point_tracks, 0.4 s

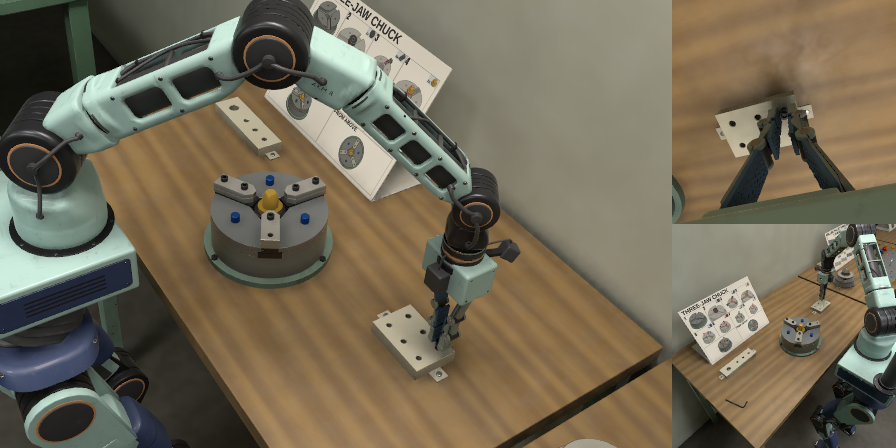R 169 176 1325, -8 75 66, 55 58 -60, 11. Base. Camera 1049, 8 -75 -66
0: (454.0, 280.4, 1.246)
1: (435.0, 327.0, 1.334)
2: (447.2, 339.8, 1.316)
base: (0.000, 0.000, 0.000)

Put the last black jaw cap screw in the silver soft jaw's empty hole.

0: (456.5, 267.4, 1.227)
1: (439.1, 317.3, 1.313)
2: (447.6, 325.6, 1.301)
